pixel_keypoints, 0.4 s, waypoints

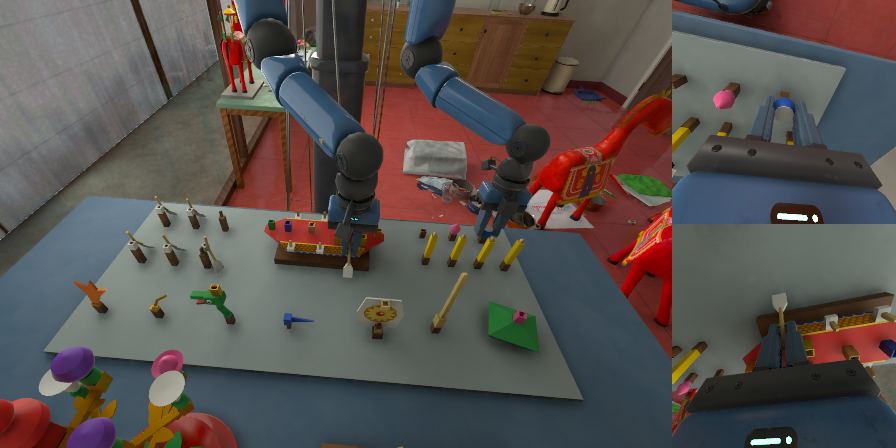R 30 50 642, -4 71 70, -100 -8 3, 11. L 371 14 737, -4 78 63, 100 7 -2, 29. Base. Camera 560, 4 -72 -69

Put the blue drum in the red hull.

R517470500523535500503532500 L673431473661497476644495475 B500500500
